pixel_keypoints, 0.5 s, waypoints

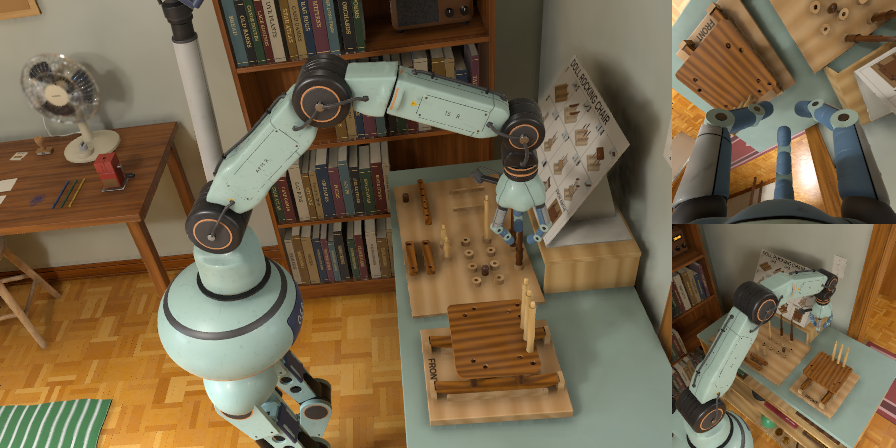R 364 19 1285, 16 76 63, 91 -37 21, 29, tips 0 -23 146, 20 11 146, -20 11 146. Base. Camera 1165, -15 -76 -63

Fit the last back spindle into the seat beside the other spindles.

R664397608651469606676460599t500499500i500501499m499501500 B500500500
